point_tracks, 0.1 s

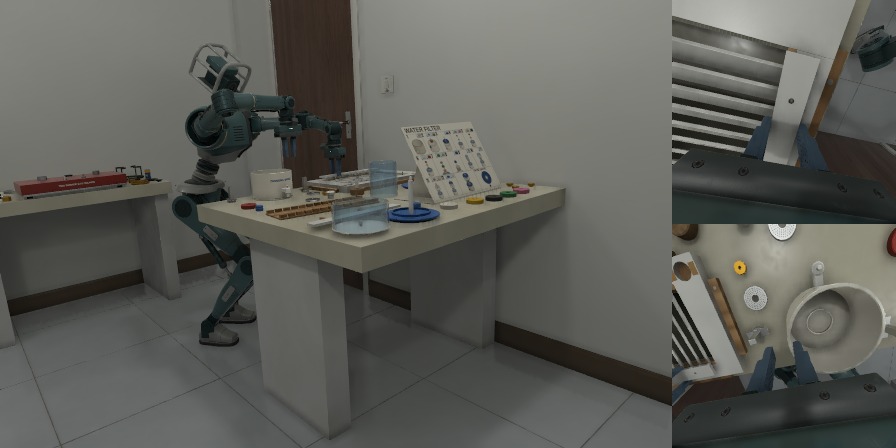R -194 -293 1977, 6 97 22, -77 19 -61, 26. L 0 -244 2250, 6 97 23, -64 -14 76, 35. Base. Camera 1055, -6 -97 -22
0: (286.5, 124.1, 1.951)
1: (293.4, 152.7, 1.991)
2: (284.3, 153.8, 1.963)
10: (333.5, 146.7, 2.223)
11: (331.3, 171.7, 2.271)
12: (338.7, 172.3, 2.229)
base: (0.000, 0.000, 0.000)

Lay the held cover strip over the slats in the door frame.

10: (333.7, 147.9, 2.225)
11: (333.9, 173.1, 2.260)
12: (336.5, 173.3, 2.244)
